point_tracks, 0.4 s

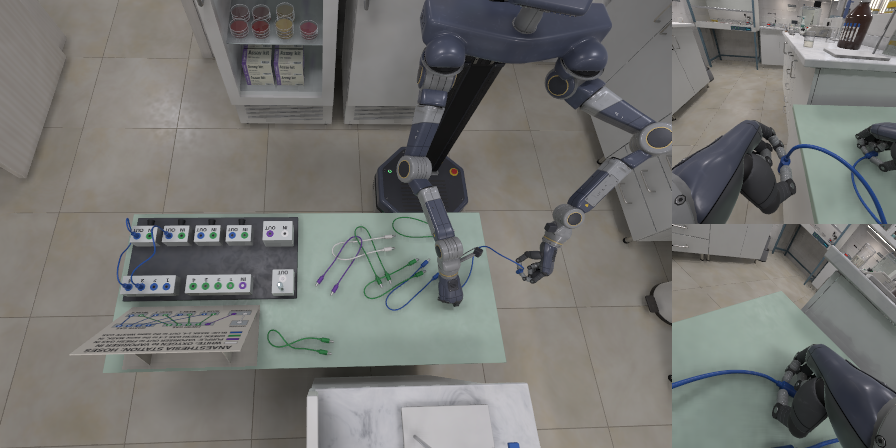R 393 247 1237, 0 35 94, 27 90 -33, 2, tips 18 33 106, 19 58 107, 7 44 66, -10 42 59, -21 41 53. L 618 164 1190, -65 42 63, -26 -90 34, 3, tips 18 -33 107, 20 -57 108, 7 -45 63, -10 -43 56, -22 -42 50. Base. Camera 1963, 4 -36 -93
0: (457.4, 287.1, 1.125)
1: (445.2, 290.0, 1.241)
2: (447.6, 296.1, 1.234)
3: (0.018, 0.033, 0.106)
4: (0.019, 0.058, 0.107)
5: (0.007, 0.044, 0.066)
6: (-0.010, 0.042, 0.059)
7: (-0.021, 0.041, 0.053)
10: (554.2, 258.6, 1.114)
11: (515.8, 268.1, 1.194)
12: (518.7, 274.6, 1.186)
13: (0.018, -0.033, 0.107)
14: (0.020, -0.057, 0.108)
15: (0.007, -0.045, 0.063)
16: (-0.010, -0.043, 0.056)
17: (-0.022, -0.042, 0.050)
base: (0.000, 0.000, 0.000)

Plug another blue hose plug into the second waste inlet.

0: (465.6, 284.9, 1.132)
1: (444.5, 290.4, 1.241)
2: (446.6, 295.9, 1.234)
3: (0.018, 0.036, 0.105)
4: (0.019, 0.052, 0.105)
5: (0.007, 0.044, 0.065)
6: (-0.010, 0.042, 0.058)
10: (554.2, 258.7, 1.114)
11: (516.0, 268.6, 1.193)
12: (518.5, 274.2, 1.186)
13: (0.018, -0.040, 0.103)
14: (0.021, -0.048, 0.103)
17: (-0.021, -0.042, 0.051)
